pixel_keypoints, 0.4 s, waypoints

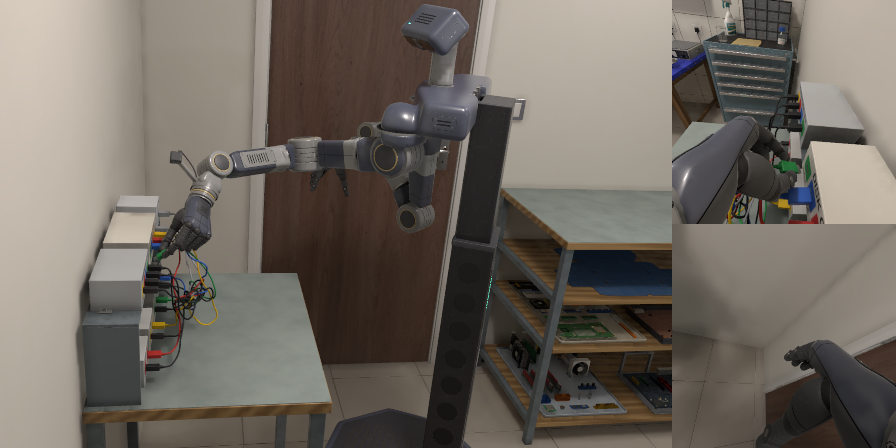R -20 -111 2239, -8 93 36, -95 -18 26, 96, tips 15 -12 123, 21 106 124, 4 106 125, -13 107 122, -28 104 102. L -374 57 1491, -64 76 -4, -47 -35 81, 4, tips 15 -34 124, 15 -62 125, 6 -45 62, -10 -43 56, -22 -42 51. Base. Camera 834, 8 -93 -36

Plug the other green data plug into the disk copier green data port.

R496396500510452500477444500 L361473504325535497329539502t500493498i501508498m500500500r500500500l500500500 B500500500
